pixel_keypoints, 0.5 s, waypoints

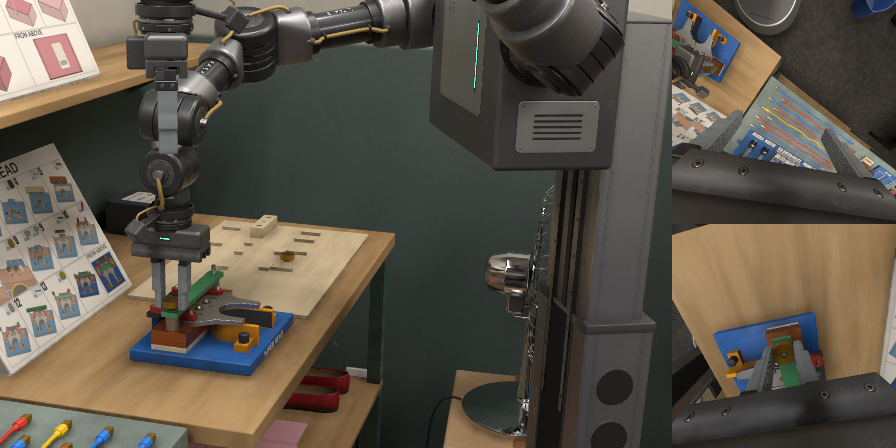R -253 118 1592, -3 96 28, -97 -9 21, 27. L -201 -108 1228, -3 96 28, 16 28 -95, 110. Base. Camera 665, 3 -96 -28

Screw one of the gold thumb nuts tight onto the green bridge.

R335500500336614498336608503 L330211500333380500332348500 B500500500
